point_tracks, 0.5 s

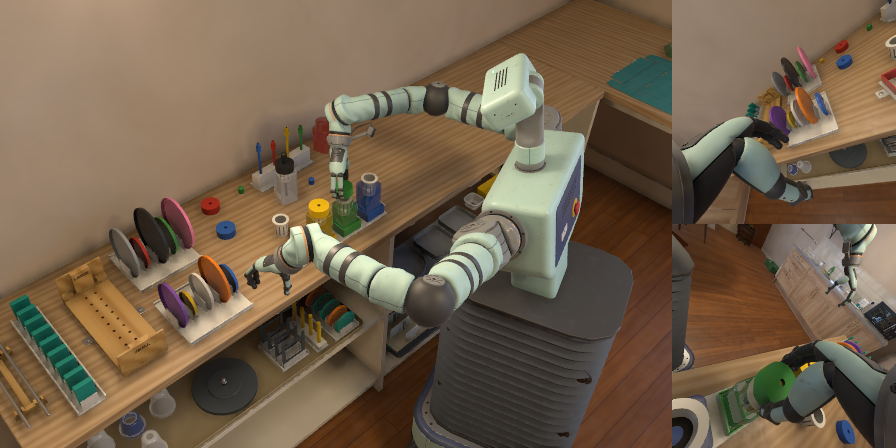R 17 -96 1892, 11 73 67, -30 67 -68, 48, tips 12 9 104, 21 70 105, 5 70 105. L -144 138 1558, 0 73 68, 94 23 -25, 60, tips 13 -3 104, 20 -75 105, 6 -76 105. Base. Camera 1361, 0 -73 -68
0: (336.6, 151.1, 1.811)
1: (345.2, 179.0, 1.915)
2: (337.7, 195.2, 1.868)
3: (0.012, 0.009, 0.104)
4: (0.021, 0.070, 0.105)
5: (0.005, 0.070, 0.105)
10: (266.2, 247.2, 1.477)
11: (286.7, 290.3, 1.548)
12: (253.3, 281.3, 1.568)
13: (0.013, -0.003, 0.104)
14: (0.020, -0.075, 0.105)
15: (0.006, -0.076, 0.105)
base: (0.000, 0.000, 0.000)

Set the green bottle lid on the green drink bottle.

0: (331.5, 155.6, 1.823)
1: (343.2, 184.2, 1.920)
2: (337.3, 197.2, 1.885)
3: (0.013, 0.026, 0.102)
4: (0.020, 0.061, 0.104)
5: (0.005, 0.062, 0.103)
10: (266.3, 247.1, 1.477)
11: (286.7, 290.3, 1.548)
12: (253.3, 281.2, 1.568)
13: (0.013, -0.002, 0.105)
